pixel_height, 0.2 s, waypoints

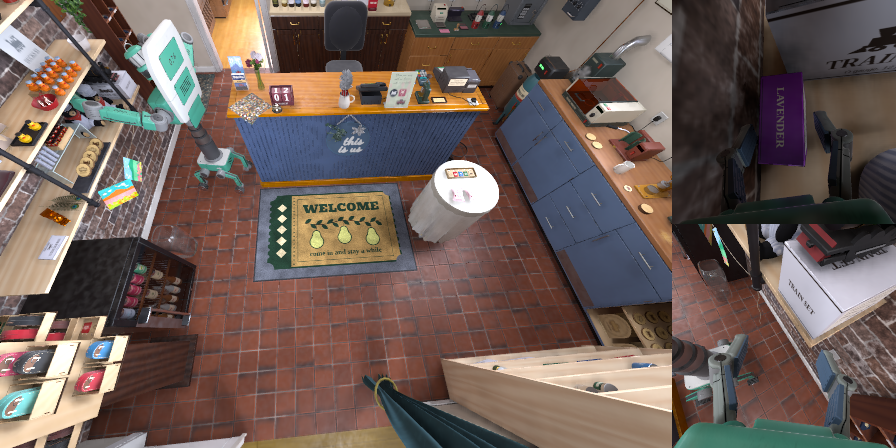R -1610 1229 2012, -42 67 -61, -82 1 57, 81. L -1985 1293 1697, -22 81 54, 96 10 24, 69. Base. Camera 1932, 3 90 43, 100 -3 0

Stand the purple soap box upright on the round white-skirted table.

R139067703500500500500 L084098634500499499500 B500500500
